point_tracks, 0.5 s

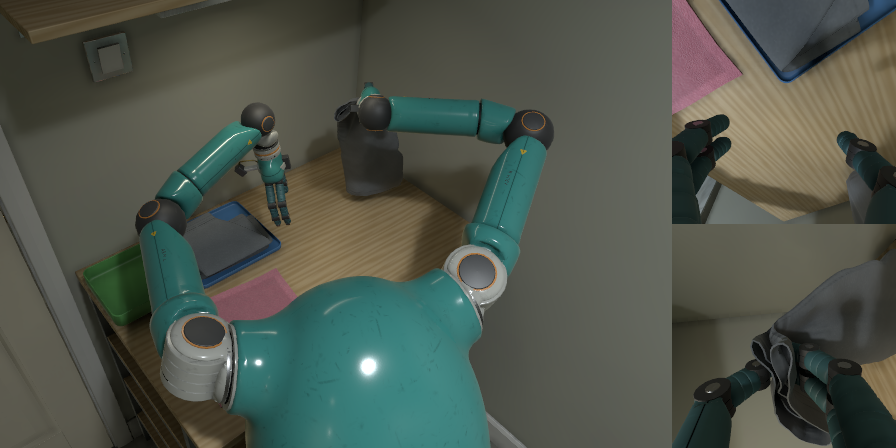R 75 -292 1354, -2 -29 96, -1 96 29, 0, tips 0 -10 146, 12 4 147, -12 4 147. L -126 -50 1337, 16 73 67, -2 -67 74, 100, tips 0 59 146, 12 -58 147, -12 -58 147. Base. Camera 1820, 4 -74 -67
0: (370.1, 107.1, 1.239)
1: (366.2, 98.2, 1.351)
2: (365.9, 106.6, 1.357)
3: (0.000, -0.010, 0.146)
4: (0.012, 0.004, 0.147)
5: (-0.012, 0.004, 0.147)
10: (270.1, 162.1, 1.257)
11: (283.4, 186.4, 1.382)
12: (281.0, 219.0, 1.293)
13: (0.000, 0.059, 0.146)
14: (0.012, -0.058, 0.147)
15: (-0.012, -0.058, 0.147)
base: (0.000, 0.000, 0.000)

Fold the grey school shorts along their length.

0: (370.2, 109.5, 1.238)
1: (366.2, 100.3, 1.349)
2: (366.0, 108.9, 1.355)
3: (0.000, 0.016, 0.131)
4: (0.012, -0.016, 0.136)
5: (-0.012, -0.016, 0.136)
10: (270.1, 162.1, 1.257)
11: (283.4, 186.4, 1.382)
12: (281.0, 219.1, 1.293)
14: (0.012, -0.059, 0.146)
15: (-0.012, -0.059, 0.147)
